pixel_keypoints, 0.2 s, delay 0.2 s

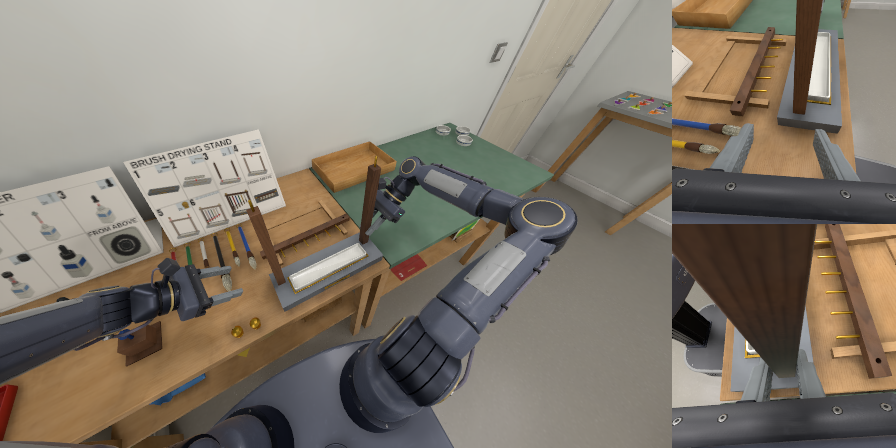R 99 14 726, -57 74 35, -50 -65 57, 24. L -267 146 570, 62 -3 79, 60 66 -45, 64. Base. Camera 1503, 0 -66 -75

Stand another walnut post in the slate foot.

R554463502535517491524495512 L340603500402604500389565500 B500500500
